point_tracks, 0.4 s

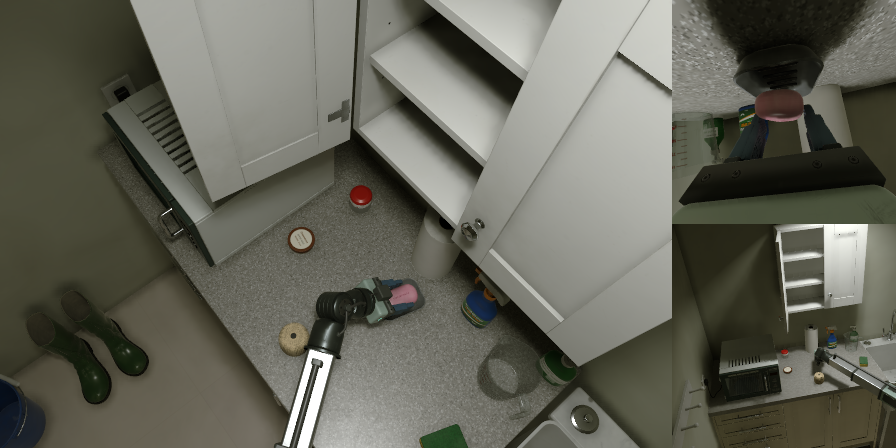R 162 176 1350, 75 -3 66, -39 -82 41, 53. Camera 1354, 1 -44 -90
0: (365.8, 300.5, 1.271)
1: (407.1, 307.6, 1.335)
2: (394.0, 281.6, 1.365)

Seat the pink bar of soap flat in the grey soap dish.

0: (367.0, 301.1, 1.295)
1: (406.7, 306.2, 1.361)
2: (395.4, 283.9, 1.387)
